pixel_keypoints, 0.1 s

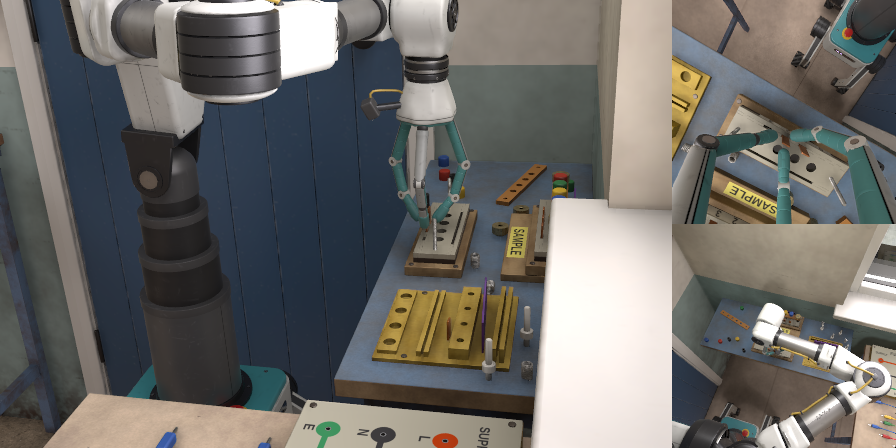R 130 -12 1270, 4 92 40, 25 -40 88, 18, tips 0 -16 199, 13 8 199, -14 8 200. Base. Camera 569, -7 -91 -41

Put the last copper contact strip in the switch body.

R589364499586489500591476497t500500500i499499500m501499500 B500500500
